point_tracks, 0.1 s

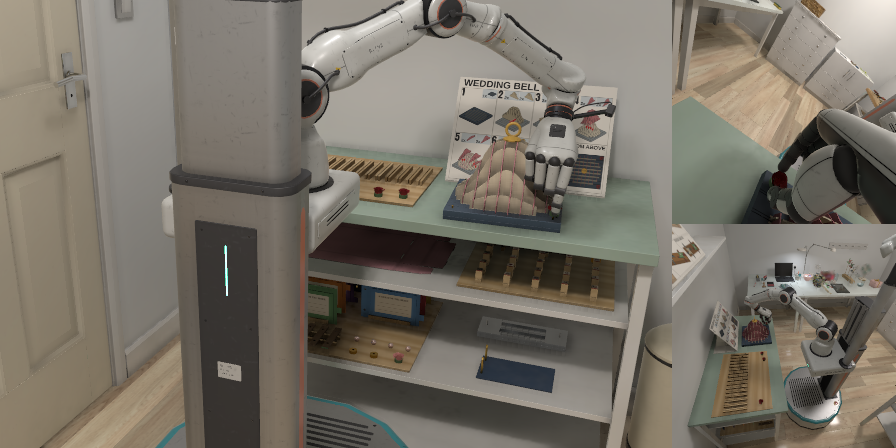R 505 -46 1722, -3 94 33, -32 30 -90, 12, tips 21 44 176, 22 90 178, 9 63 94, -14 59 84, -31 58 76. Base. Camera 1372, 2 -94 -35
0: (562.0, 151.8, 1.682)
1: (555.7, 201.0, 1.736)
2: (555.0, 204.8, 1.707)
3: (0.021, 0.044, 0.176)
4: (0.022, 0.090, 0.178)
5: (0.009, 0.063, 0.094)
6: (-0.014, 0.059, 0.084)
7: (-0.031, 0.058, 0.076)
base: (0.000, 0.000, 0.000)

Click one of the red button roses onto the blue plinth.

0: (561.4, 154.2, 1.683)
1: (555.0, 204.0, 1.731)
2: (554.5, 206.5, 1.713)
3: (0.021, 0.048, 0.175)
4: (0.022, 0.086, 0.177)
6: (-0.015, 0.059, 0.084)
7: (-0.030, 0.058, 0.076)
